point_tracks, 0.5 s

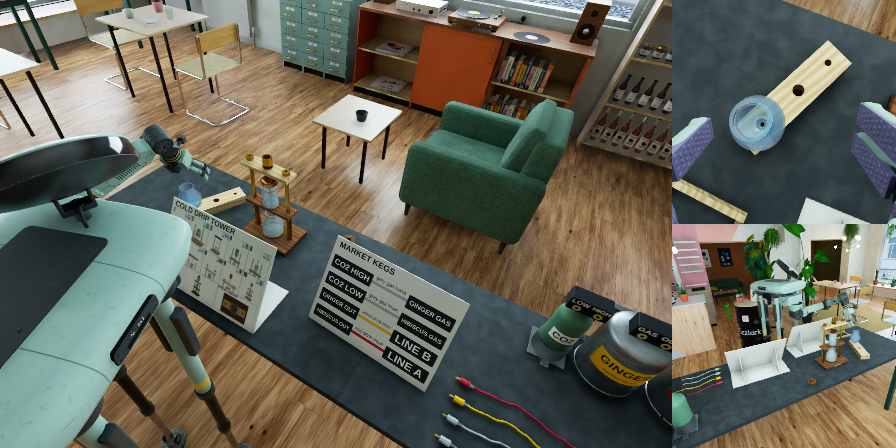R -539 -189 1372, 4 29 96, 99 15 -8, 114. Base. Camera 1073, 5 -72 -69
0: (175.3, 157.3, 1.257)
1: (172.7, 169.7, 1.377)
2: (207.1, 174.6, 1.366)
base: (0.000, 0.000, 0.000)

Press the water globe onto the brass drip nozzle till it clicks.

0: (171.2, 166.1, 1.312)
1: (167.6, 178.0, 1.430)
2: (201.5, 181.4, 1.425)
